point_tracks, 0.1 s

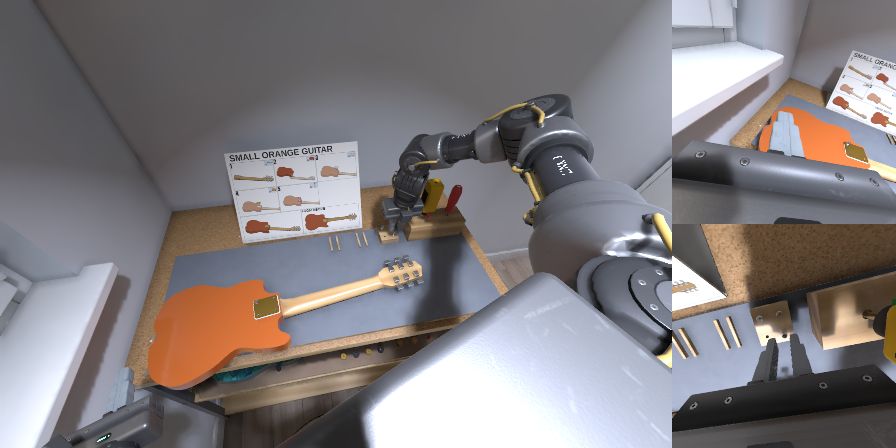R 194 8 876, -2 59 80, 98 -13 12, 18. L -365 265 466, -45 -47 76, 88 -35 31, 0. Base. Camera 746, 0 -66 -75
0: (402.9, 200.9, 0.780)
1: (389.1, 226.1, 0.874)
2: (400.3, 224.6, 0.878)
10: (111.1, 454.2, 0.375)
11: (130.1, 373.4, 0.469)
12: (117.0, 379.5, 0.463)
base: (0.000, 0.000, 0.000)

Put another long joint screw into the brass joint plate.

0: (402.4, 203.0, 0.785)
1: (388.8, 227.8, 0.880)
2: (399.9, 226.3, 0.884)
10: (111.0, 454.2, 0.375)
11: (130.0, 373.4, 0.469)
12: (116.9, 379.5, 0.463)
